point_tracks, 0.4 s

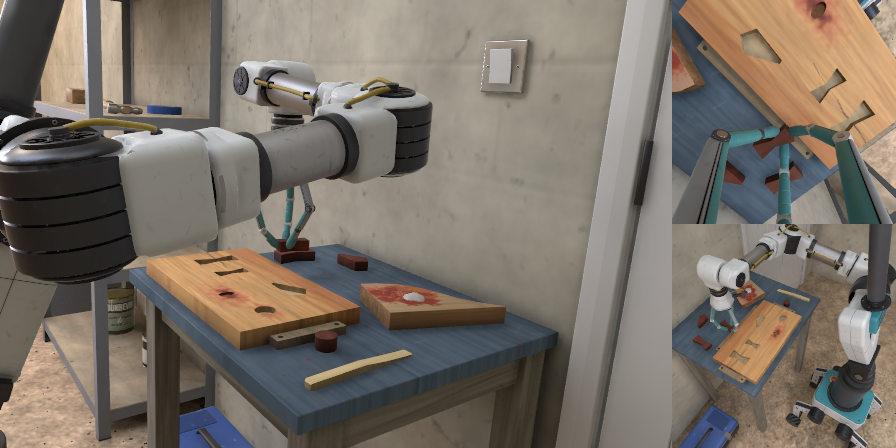R -99 33 1101, -6 97 22, -80 -17 57, 16, tips 0 -14 198, 12 7 199, -13 8 199. Camera 350, 6 -97 -22
0: (284.8, 177.7, 1.075)
1: (289.7, 242.4, 1.091)
2: (275.4, 238.8, 1.112)
3: (0.000, -0.014, 0.198)
4: (0.012, 0.007, 0.199)
5: (-0.013, 0.008, 0.199)

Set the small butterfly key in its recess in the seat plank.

0: (229.4, 183.5, 1.007)
1: (232.9, 251.4, 1.029)
2: (222.9, 249.6, 1.037)
3: (0.000, 0.001, 0.193)
4: (-0.008, -0.004, 0.190)
5: (0.008, -0.004, 0.191)
